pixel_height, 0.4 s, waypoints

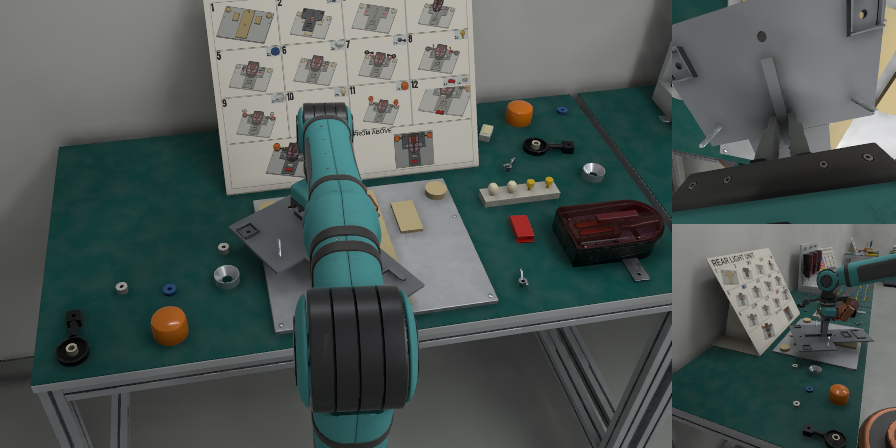R -13 952 1003, -1 100 0, 77 1 64, 14. Base. Camera 1035, 1 68 73, 100 -1 0

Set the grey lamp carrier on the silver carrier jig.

R362214067500554499487 B500500500
